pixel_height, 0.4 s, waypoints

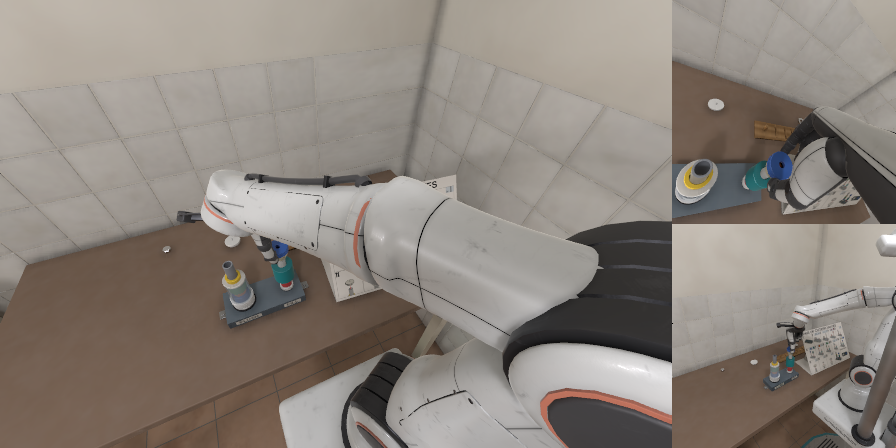R -145 523 436, 2 100 -1, 13 1 99, 28, tips 22 32 177, 21 101 178, 9 62 105, -14 57 94, -30 55 84. Base. Camera 737, 0 71 70, 100 0 0

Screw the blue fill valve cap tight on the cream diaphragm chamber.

R277245216501490502482t500509498i501489497m500499495r500500496l501500496 B500500499
